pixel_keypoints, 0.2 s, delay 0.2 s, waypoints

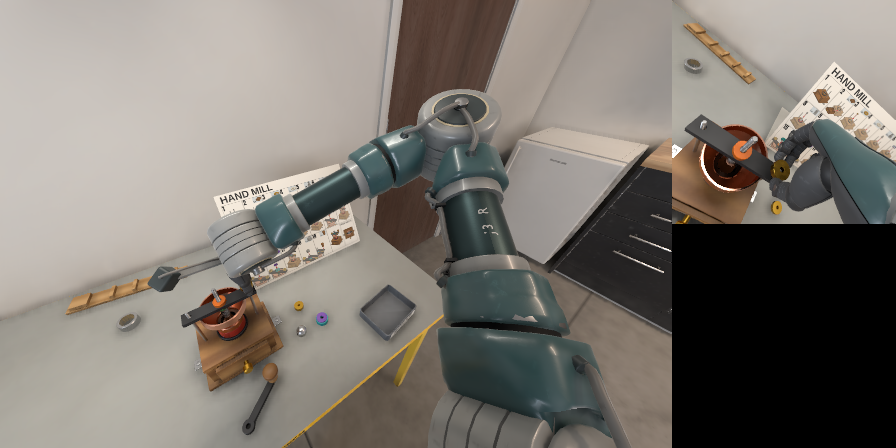R -194 130 482, 0 79 62, -55 -52 66, 19, tips 15 30 124, 24 64 125, 6 63 124, -10 40 63, -21 39 57. Base. Camera 586, 0 -79 -61

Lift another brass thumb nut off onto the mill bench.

R394526496409593504410580488t501517495i499491498m499492498r500500496l500500496 B500500500
